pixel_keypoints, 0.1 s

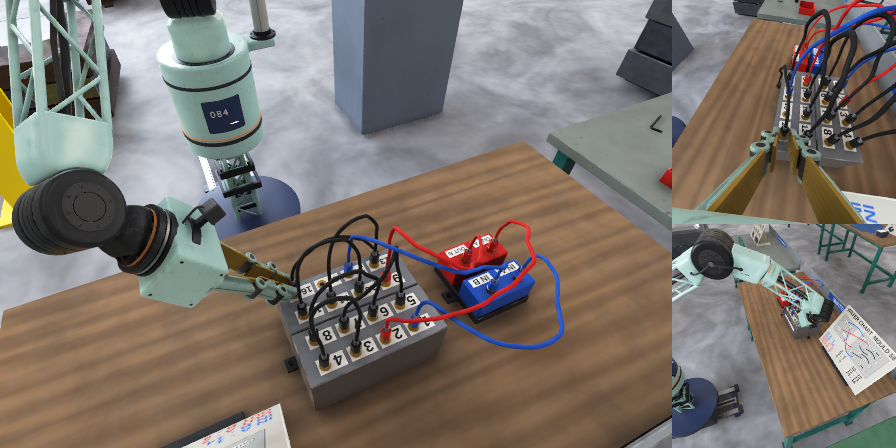R -96 108 680, 57 35 74, 41 66 -63, 16. Base. Camera 721, -3 -68 -73

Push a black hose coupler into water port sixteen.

R392570513443590504446604519 B500500500
